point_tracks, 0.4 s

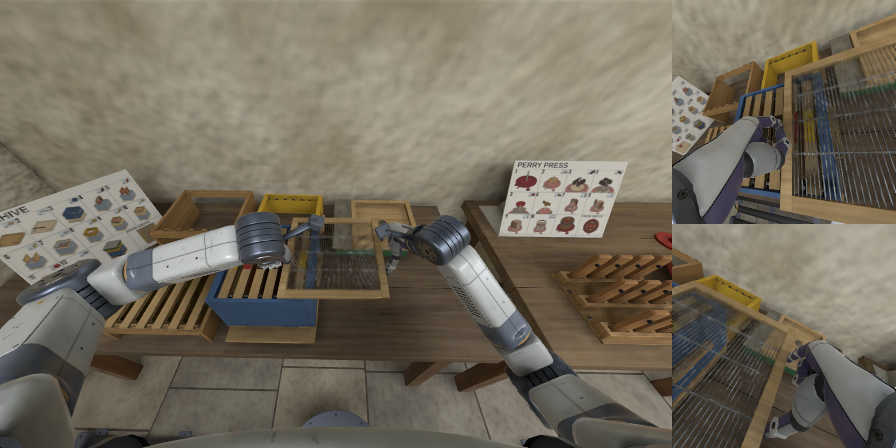R 132 79 615, -25 66 71, 3 -73 69, 67, tips 11 -10 122, 15 100 125, 6 43 74, -10 40 66, -22 39 60. L -127 118 565, 14 78 61, 44 50 -74, 0, tips 33 -78 94, 29 -110 121, 5 -40 64, -10 -38 59, -22 -37 55. Base. Head 0 46. Camera 744, 0 -70 -72
0: (403.5, 222.8, 0.530)
1: (385.1, 265.2, 0.585)
2: (381.5, 239.4, 0.645)
3: (0.011, -0.010, 0.122)
4: (0.015, 0.100, 0.125)
5: (0.006, 0.043, 0.074)
6: (-0.010, 0.040, 0.066)
7: (-0.022, 0.039, 0.060)
10: (269.2, 234.1, 0.492)
11: (285.7, 272.4, 0.557)
12: (283.5, 267.2, 0.572)
13: (0.033, -0.078, 0.094)
14: (0.029, -0.110, 0.121)
15: (0.005, -0.040, 0.064)
16: (-0.010, -0.038, 0.059)
17: (-0.022, -0.037, 0.055)
base: (0.000, 0.000, 0.000)
head: (0.001, 0.801)

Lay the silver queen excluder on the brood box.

0: (401.1, 223.0, 0.529)
1: (382.6, 263.1, 0.589)
2: (379.1, 241.9, 0.638)
3: (0.019, -0.008, 0.123)
4: (0.024, 0.091, 0.128)
5: (0.006, 0.044, 0.074)
7: (-0.021, 0.039, 0.060)
10: (271.9, 233.8, 0.491)
11: (288.3, 272.2, 0.557)
12: (286.4, 266.9, 0.572)
13: (0.032, -0.078, 0.094)
14: (0.039, -0.101, 0.123)
16: (-0.010, -0.038, 0.058)
base: (0.002, 0.113, -0.011)
